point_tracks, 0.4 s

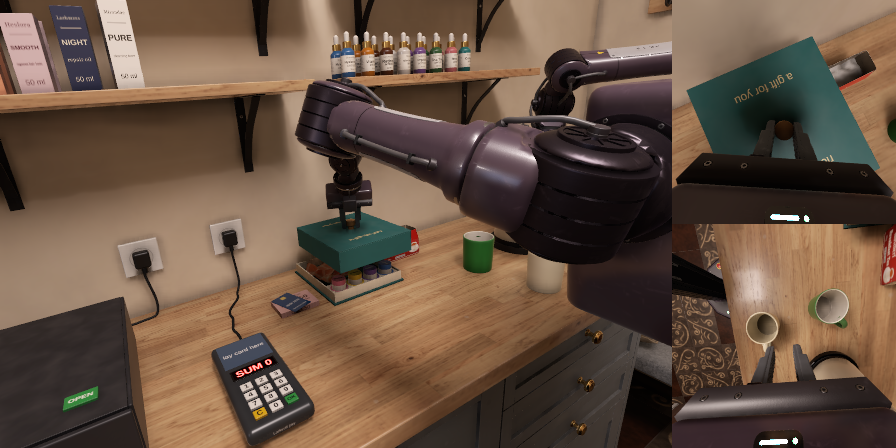R 484 -73 904, -5 97 25, -50 -24 83, 25. L 39 -3 989, 7 72 69, 100 -8 -3, 25. Base. Camera 478, -8 -95 -32
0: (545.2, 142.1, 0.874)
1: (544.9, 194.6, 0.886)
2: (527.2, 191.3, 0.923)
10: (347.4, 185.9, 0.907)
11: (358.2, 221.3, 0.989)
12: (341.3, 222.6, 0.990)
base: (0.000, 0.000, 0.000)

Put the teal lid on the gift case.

0: (545.1, 142.1, 0.875)
1: (544.9, 194.6, 0.886)
2: (527.1, 191.4, 0.924)
10: (340.6, 202.9, 0.936)
11: (346.9, 236.1, 1.019)
12: (339.5, 236.6, 1.019)
